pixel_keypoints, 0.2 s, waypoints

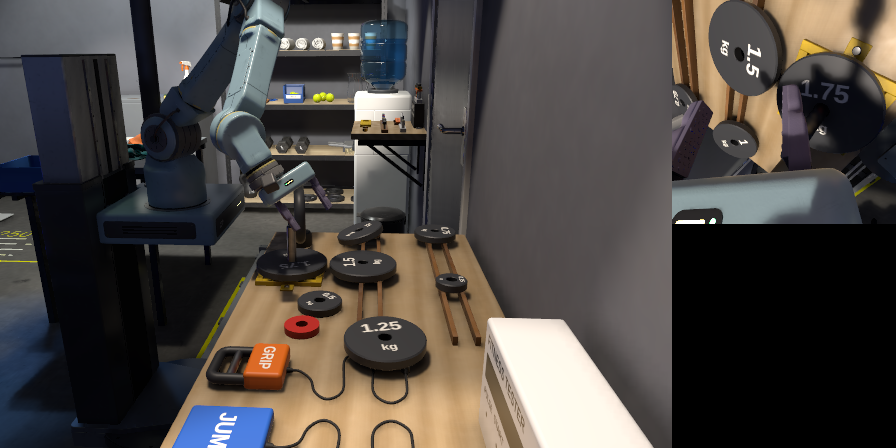R -73 -2 986, 55 83 9, -79 55 -27, 63. Base. Camera 424, -1 -95 -31

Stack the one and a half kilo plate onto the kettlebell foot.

R444423502491496503454525495 B500500500
